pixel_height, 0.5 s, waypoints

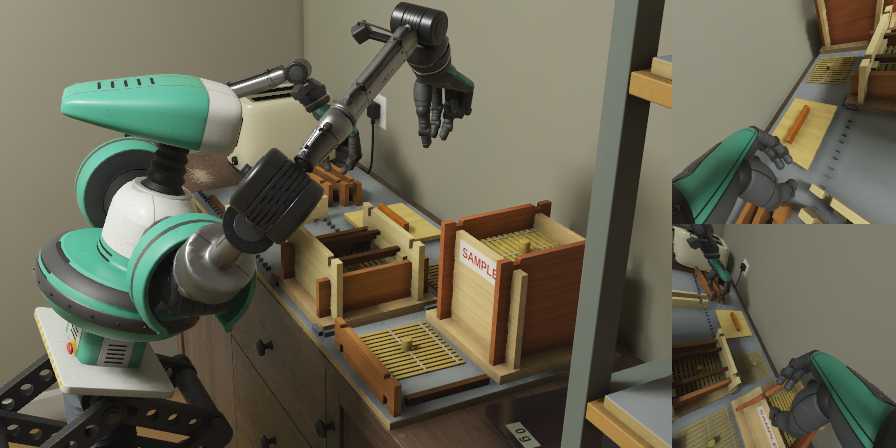R 152 462 1372, -1 100 0, 49 0 87, 31, tips 15 24 124, 24 70 125, 6 69 125, -10 40 66, -21 39 59. L -1 706 1874, -11 99 -10, -99 -9 14, 20, tips 15 -30 124, 23 -65 125, 6 -65 126, -10 -40 66, -21 -39 60. Base. Camera 842, 0 41 91, 100 0 0

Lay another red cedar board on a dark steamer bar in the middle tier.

R432133379500500500501t500500500i500500500m500500500r500500499l500500500 L332155096491431510499t500500500i500500500m500500500r500500499l500500500 B500500500
